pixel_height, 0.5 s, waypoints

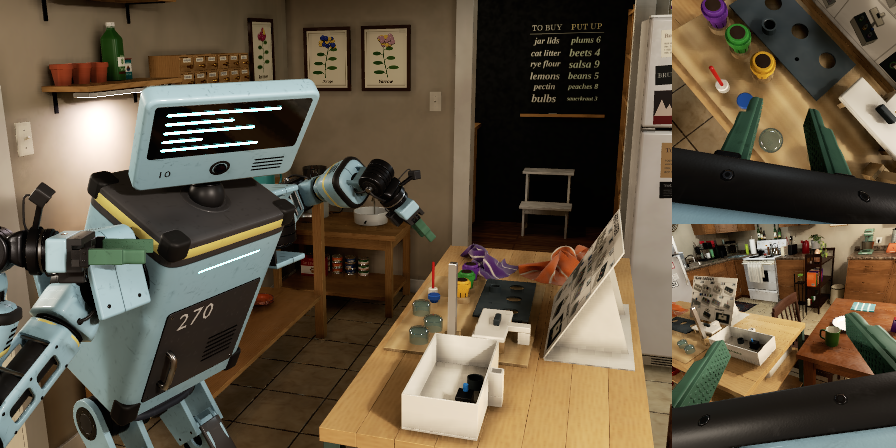R -290 287 1001, 99 7 15, 16 -15 -98, 110. L 221 479 1777, 62 76 21, 32 1 -95, 40. Base. Camera 703, -1 24 97, 100 2 0

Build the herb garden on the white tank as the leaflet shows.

R140250416 L421259113502479497500 B500500500
